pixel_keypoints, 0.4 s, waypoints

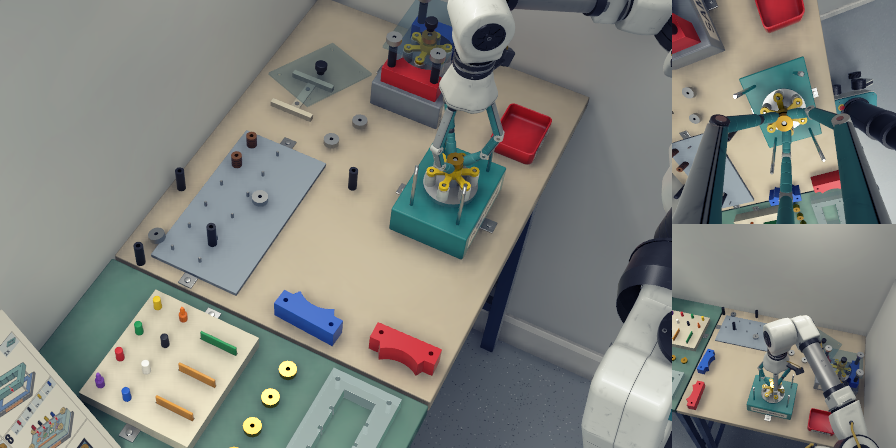R 186 -100 1749, -4 61 79, 26 77 -58, 19, tips 0 -15 197, 15 3 198, -12 12 198. Base. Camera 1439, 4 -60 -80

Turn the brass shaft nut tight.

R627325499613388500621420498t500496500i503502500m498501500 B500500500
